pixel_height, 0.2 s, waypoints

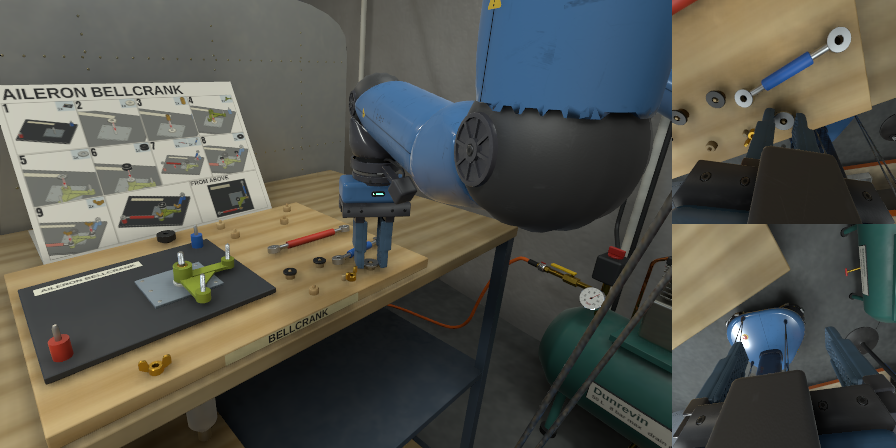R 386 177 706, 0 100 0, 94 0 35, 94. L 57 271 547, 0 100 0, 99 0 11, 24. Camera 308, 1 37 93, 100 -2 0

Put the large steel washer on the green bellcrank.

R548172131500501500500 L366236072500500500476
